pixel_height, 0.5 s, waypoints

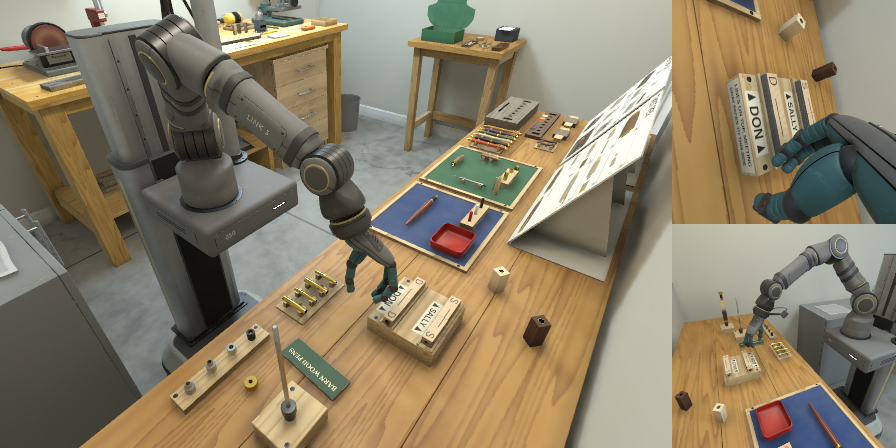R 43 469 441, -24 95 -21, 96 20 -18, 30, tips 13 16 105, 18 57 106, 4 61 105. Base. Camera 552, -1 60 80, 100 1 0

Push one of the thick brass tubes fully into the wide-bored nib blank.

R324285079545441478486t500508500i500495500m500493500 B500500500
